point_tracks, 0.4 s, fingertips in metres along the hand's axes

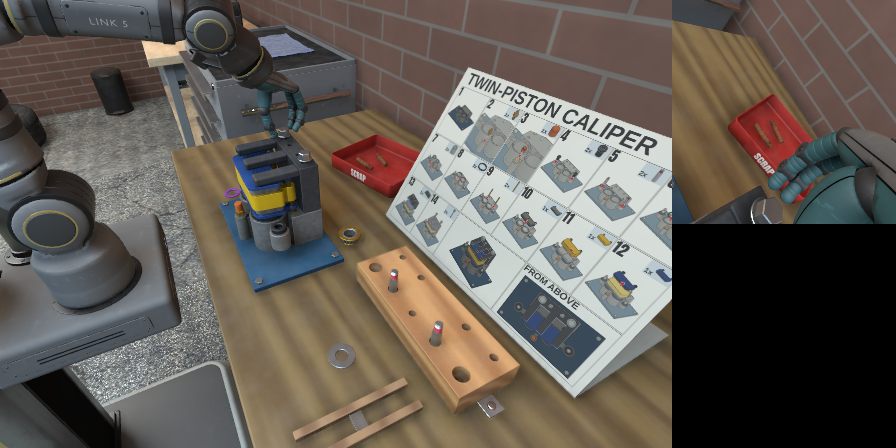R -93 -170 669, 3 79 62, 71 -45 55, 30, tips 12 18 104, 20 61 105, 5 61 105. Base. Camera 457, -3 -79 -62
0: (274.1, 55.5, 0.595)
1: (271.3, 131.7, 0.656)
2: (293.4, 122.9, 0.683)
3 thumb: (0.012, 0.018, 0.104)
4 index: (0.020, 0.061, 0.105)
5 middle: (0.005, 0.061, 0.105)
base: (0.000, 0.000, 0.000)

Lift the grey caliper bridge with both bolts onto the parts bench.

0: (274.9, 42.4, 0.573)
1: (269.9, 121.2, 0.638)
2: (297.0, 115.1, 0.656)
5 middle: (0.006, 0.061, 0.105)
